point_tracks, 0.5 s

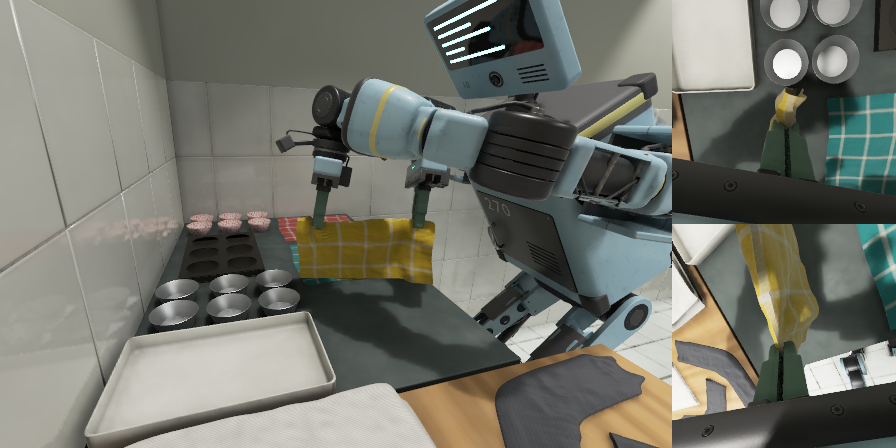R 160 -3 622, -15 99 -4, -4 3 100, 2. L -35 -3 605, -18 97 16, -3 -17 98, 2. Base. Camera 357, 3 -95 -30
0: (425.3, 161.5, 0.627)
1: (418.4, 221.4, 0.611)
2: (415.1, 221.8, 0.634)
10: (328.0, 158.5, 0.585)
11: (316.8, 220.7, 0.616)
12: (316.5, 222.7, 0.594)
base: (0.000, 0.000, 0.000)

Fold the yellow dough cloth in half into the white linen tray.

0: (426.4, 157.5, 0.580)
1: (412.0, 220.9, 0.566)
2: (409.9, 221.5, 0.587)
10: (319.1, 152.6, 0.559)
11: (303.4, 215.8, 0.595)
12: (301.5, 217.9, 0.576)
